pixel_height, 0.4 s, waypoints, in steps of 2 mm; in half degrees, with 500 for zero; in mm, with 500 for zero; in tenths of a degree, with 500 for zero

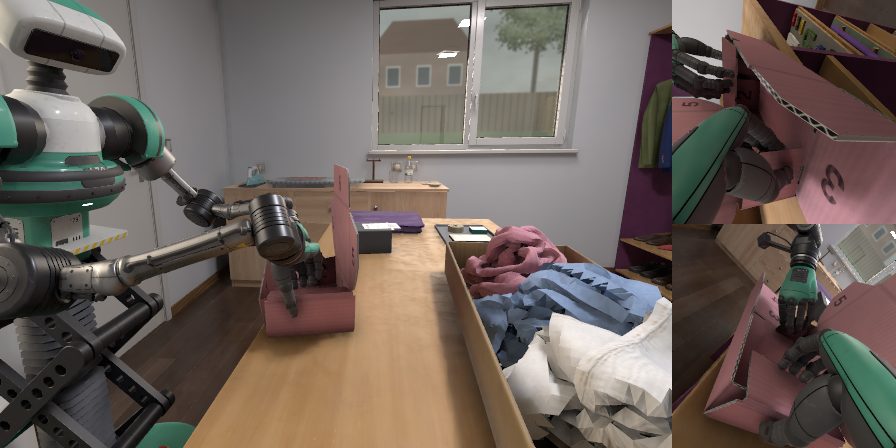R -76 261 615, 12 96 26, 0 -26 97, 61, tips 14 5 124, 21 80 125, 4 83 125, -13 79 122, -27 81 109. L -53 307 820, 64 77 -7, 11 0 99, 0, tips 11 -41 122, 16 -55 125, 4 -52 124, -12 -49 120, -27 -50 109. Base. Camera 1131, 0 21 98, 100 1 0

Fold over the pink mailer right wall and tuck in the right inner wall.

R295293435500500500483t501514500i500500500m500500500r500500500l500500500 L314280407501501502500t505475489i503518492m501507497r500500500l500500500 B500500500
